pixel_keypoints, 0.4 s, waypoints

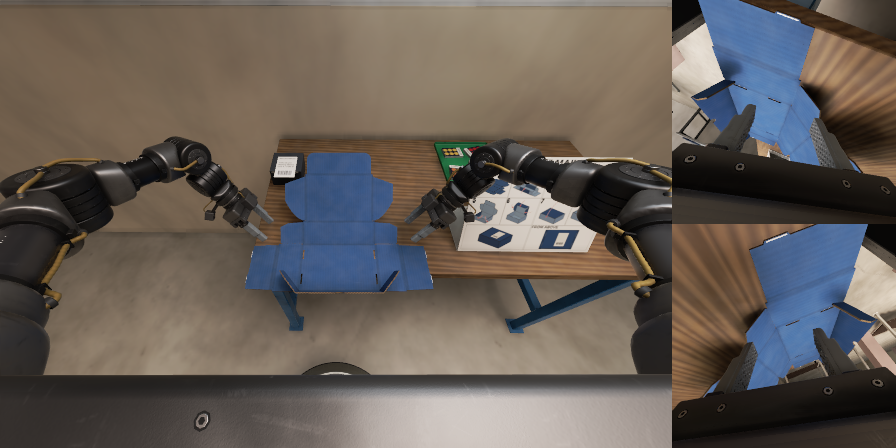R 231 14 746, -59 61 54, 2 67 -74, 70. L -213 12 750, 58 62 53, 4 -66 75, 68. Base. Head 0 54. Camera 711, 0 -58 -81

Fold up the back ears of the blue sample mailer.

R595447569564483545572502531 L410445567440481549432501525 B500500500 E499500
